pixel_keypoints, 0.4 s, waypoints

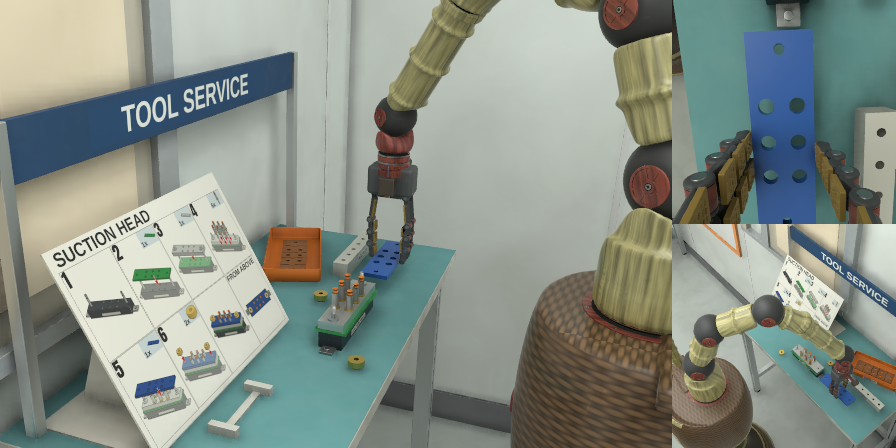R 109 52 1462, -2 94 34, -94 -14 32, 53. Base. Camera 605, 3 -94 -34

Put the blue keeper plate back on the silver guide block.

R538437425552531427520524427 B500500500
